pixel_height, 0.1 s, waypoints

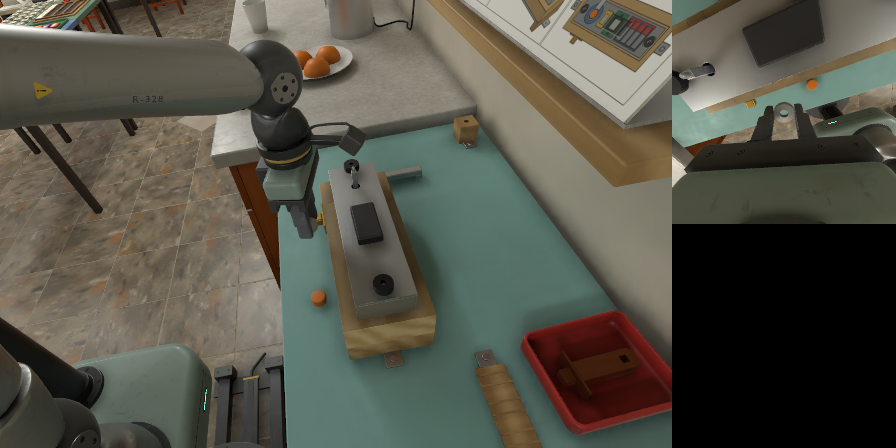R -97 405 406, 1 100 0, -12 0 -99, 29. Camera 524, -10 71 70, 99 13 0

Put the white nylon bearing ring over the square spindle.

R314189169500526501472
